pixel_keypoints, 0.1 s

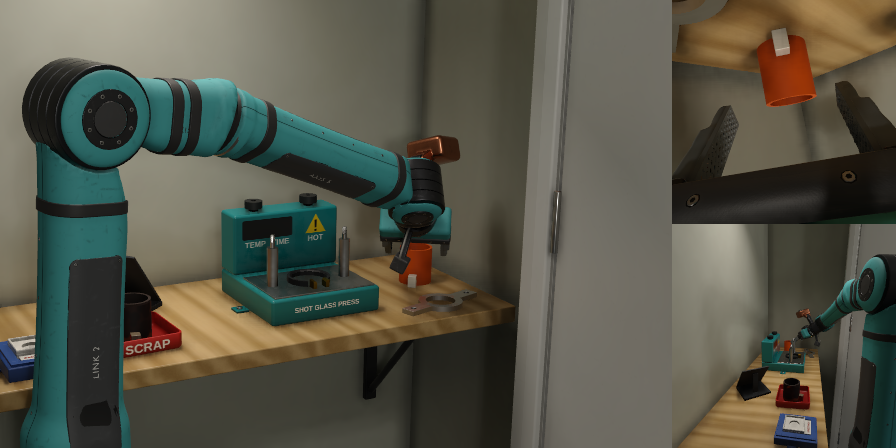R 134 38 1866, 8 39 92, -99 -5 10, 81. Camera 573, 2 -97 -25

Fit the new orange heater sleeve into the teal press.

R578494508608538508549533507
